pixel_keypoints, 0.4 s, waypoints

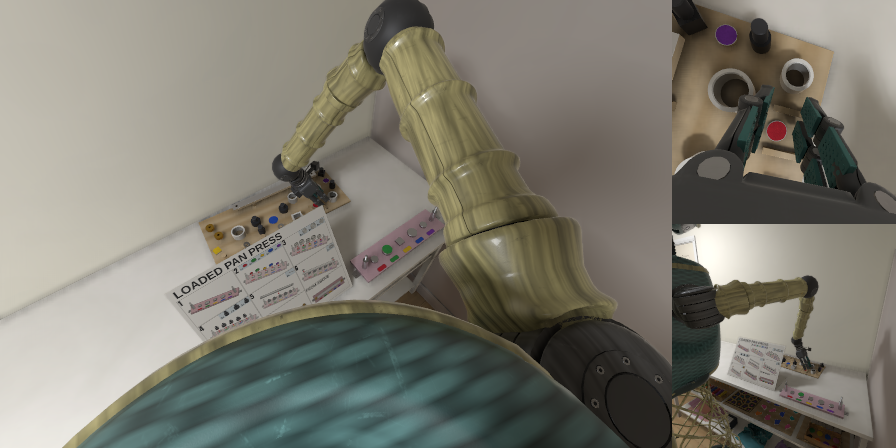R -63 -102 1053, 39 31 87, 53 69 -49, 34. Base. Head -20 54. Camera 846, 0 -58 -81

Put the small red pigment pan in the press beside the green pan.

R464440500478451499485465499 B500500500 E500500
